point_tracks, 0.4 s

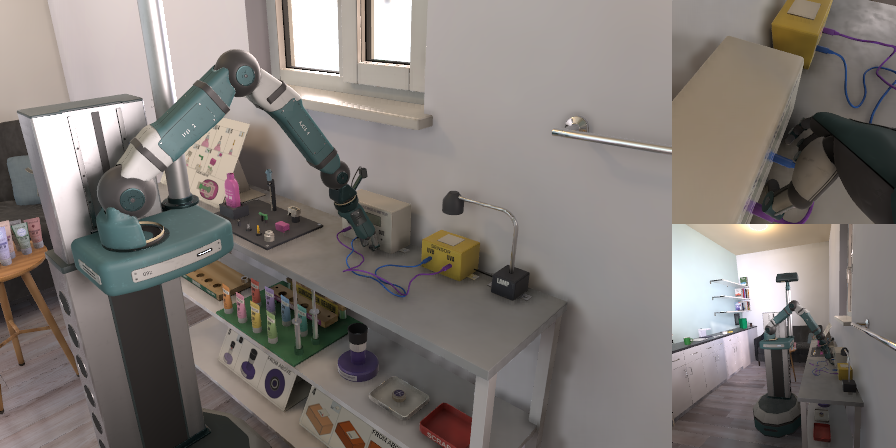R 73 36 1521, 0 40 92, 55 76 -33, 38, tips 15 13 114, 19 88 116, 7 45 69. Base. Camera 674, -3 -92 -40
0: (363.0, 218.5, 1.412)
1: (355.0, 227.9, 1.531)
2: (366.8, 243.9, 1.512)
3: (0.015, 0.013, 0.114)
4: (0.019, 0.088, 0.116)
5: (0.007, 0.045, 0.069)
base: (0.000, 0.000, 0.000)

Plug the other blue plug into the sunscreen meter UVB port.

0: (363.0, 218.2, 1.409)
1: (354.8, 227.3, 1.529)
2: (367.0, 243.9, 1.509)
3: (0.015, 0.009, 0.115)
4: (0.016, 0.085, 0.116)
5: (0.007, 0.043, 0.074)
